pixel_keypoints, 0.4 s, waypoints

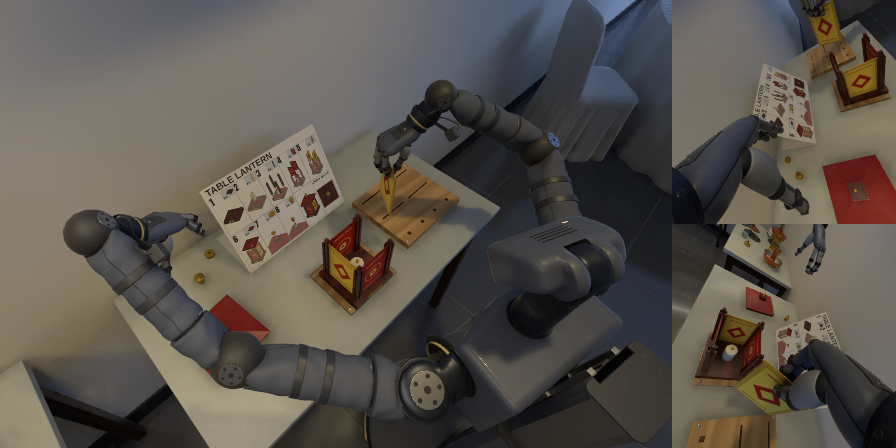R 144 -138 958, -2 61 79, -95 25 -21, 0, tips 16 39 124, 21 54 125, 4 53 125, -12 50 122, -27 51 109. L -324 60 774, 1 61 80, -39 73 -55, 96, tips 15 12 123, 21 -106 124, 4 -106 125, -13 -107 122, -28 -104 102. Base. Camera 1795, 0 -61 -79

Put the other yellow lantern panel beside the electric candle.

R550390385547445400541451394t499508497i500494498m501498499r500499499l500500500 L327488500 B500500500
